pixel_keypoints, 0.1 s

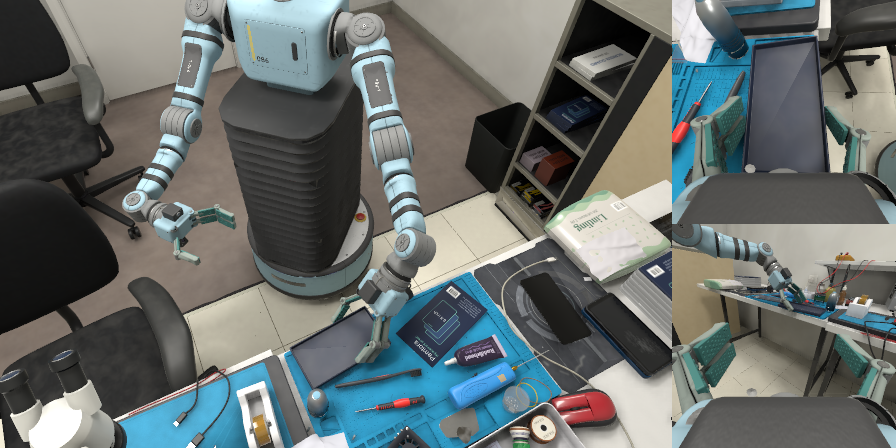R -269 39 1021, 89 35 -29, -46 65 -60, 120. L 30 230 912, -51 81 29, -51 -56 65, 98. Camera 882, -2 -62 -79

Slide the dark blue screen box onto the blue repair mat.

R340496500399494500362557500 L545600501496632508532706492
